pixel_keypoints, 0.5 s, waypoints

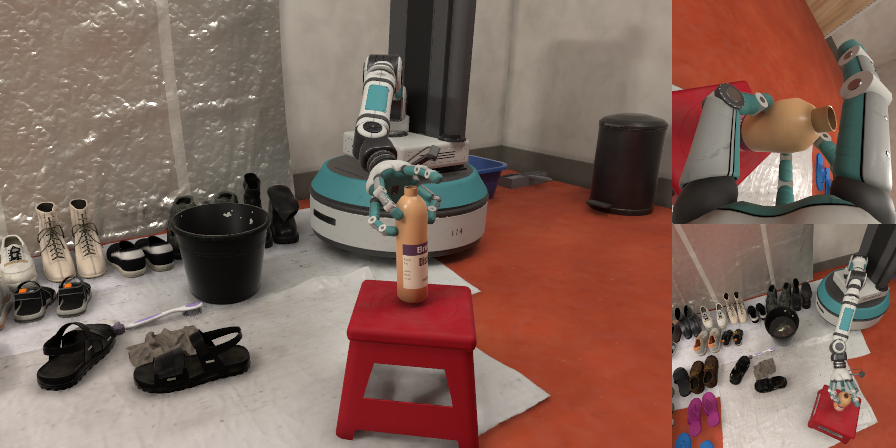R 134 -8 1037, 25 65 -72, -96 10 -24, 52, tips 0 -34 145, 89 -29 145, 17 28 145, -18 30 146, -89 -29 145. Camera 694, 0 -95 -31

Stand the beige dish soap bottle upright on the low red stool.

R554438501588498502559502505t500527486i500500500m489479490r514477488l500500500
